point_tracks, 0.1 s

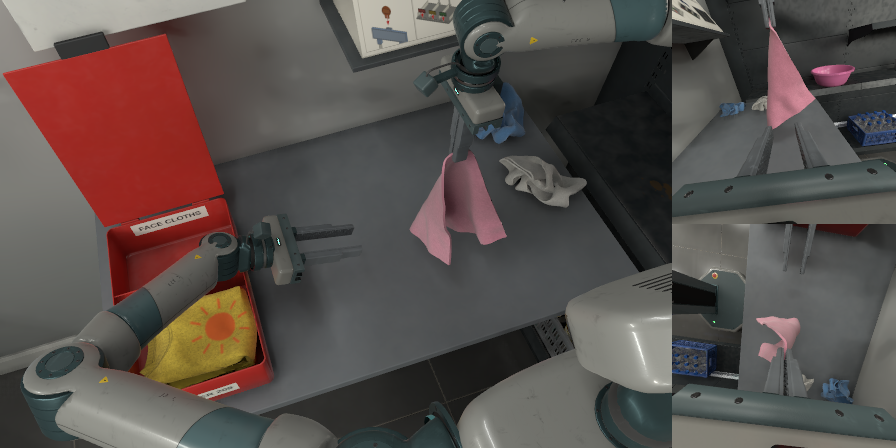R 212 -125 970, 6 55 84, -30 -79 53, 3. L 29 32 1098, 92 -10 37, 30 79 -54, 40. Base. Camera 1126, -6 -55 -83
0: (467.3, 100.6, 0.870)
1: (460.2, 155.8, 0.964)
2: (454.7, 146.3, 0.976)
10: (291.6, 246.6, 1.054)
11: (354.7, 252.1, 1.082)
12: (345.1, 227.3, 1.114)
base: (0.000, 0.000, 0.000)

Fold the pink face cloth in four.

0: (467.2, 100.5, 0.870)
1: (459.8, 155.2, 0.965)
2: (454.9, 146.9, 0.975)
